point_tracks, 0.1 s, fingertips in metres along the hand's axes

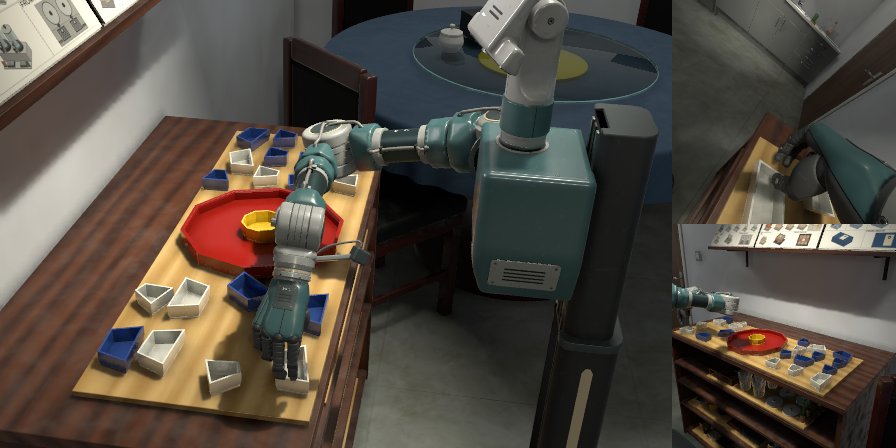R -72 224 1376, -4 87 49, -22 47 -85, 14, tips 15 32 125, 24 62 125, 7 61 125, -10 40 66, -21 39 59. Base. Camera 944, 3 -87 -49
0: (290.5, 302.5, 1.317)
1: (292.3, 358.6, 1.390)
2: (286.6, 371.9, 1.361)
3 thumb: (0.015, 0.032, 0.125)
4 index: (0.024, 0.062, 0.125)
5 middle: (0.007, 0.061, 0.125)
6 ring: (-0.010, 0.040, 0.066)
7 little: (-0.021, 0.039, 0.059)
base: (0.000, 0.000, 0.000)

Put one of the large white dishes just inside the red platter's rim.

0: (290.3, 303.0, 1.317)
1: (292.0, 359.0, 1.391)
2: (286.4, 372.3, 1.362)
7 little: (-0.021, 0.039, 0.060)
